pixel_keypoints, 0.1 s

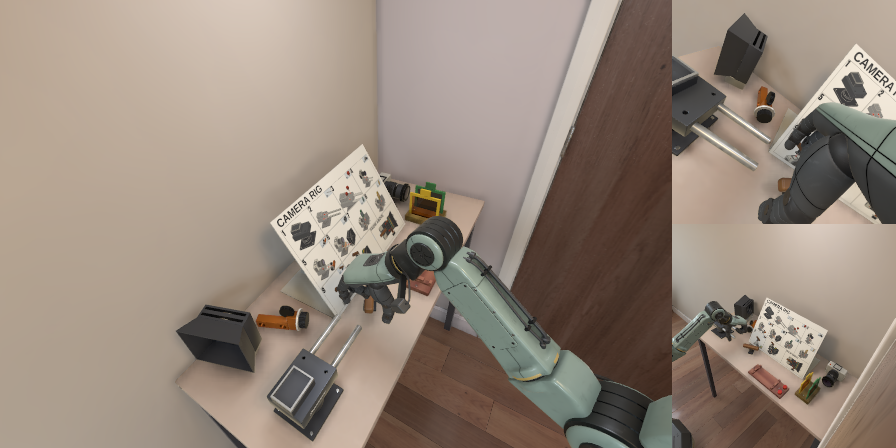R 67 183 699, 10 77 63, -83 -29 48, 54, tips 20 8 149, 20 108 150, 8 52 90, -13 49 80. Base. Camera 704, -10 -77 -63

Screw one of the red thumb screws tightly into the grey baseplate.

R538548538551612538528594530t500511500i500489500m501500501r500500500 B500500500
